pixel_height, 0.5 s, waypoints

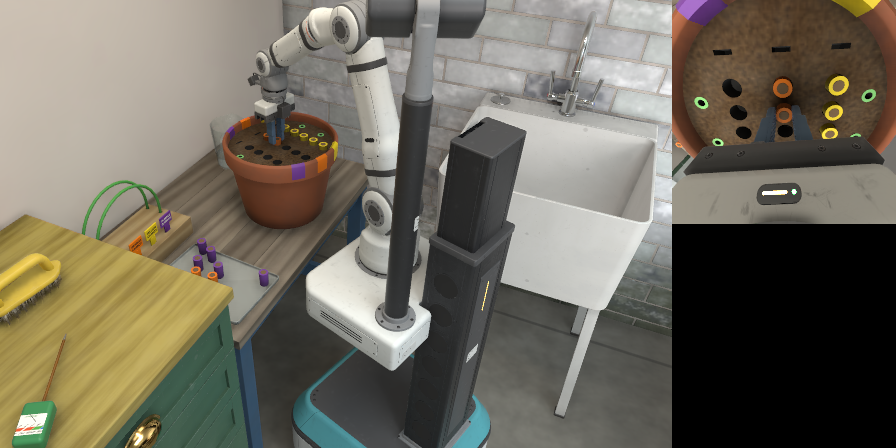R -159 816 1466, -1 100 1, 64 0 77, 22. Base. Camera 1046, 1 61 79, 100 -1 0

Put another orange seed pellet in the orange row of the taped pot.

R276138225500500500491 B500500500
